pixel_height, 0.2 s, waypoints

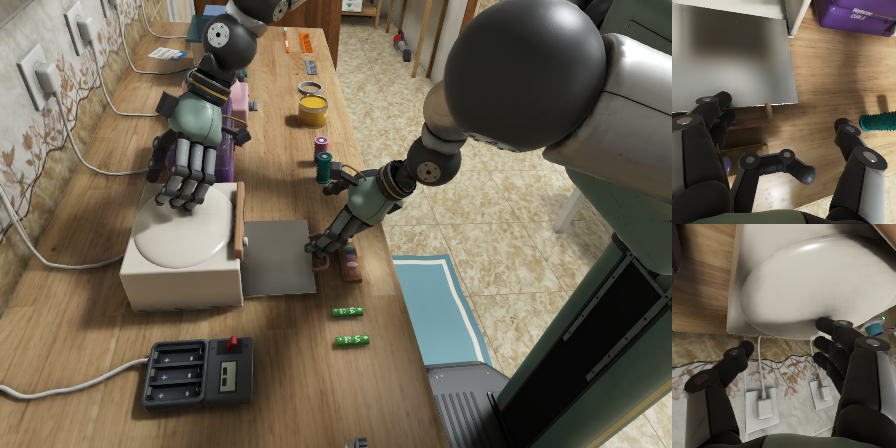R -226 433 531, -40 80 -45, 63 -12 -77, 70, tips 0 -45 145, 23 43 147, 0 43 147, -23 43 147. L 28 520 572, -61 76 22, 6 -23 97, 117, tips 0 70 145, 23 -65 146, 0 -65 148, -23 22 97. Camera 561, 6 68 73, 100 -9 0

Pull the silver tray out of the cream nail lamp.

R165187122502501500501t500500500i500497501 L325215048501500500503t500499500i500500500m500495496r500500501
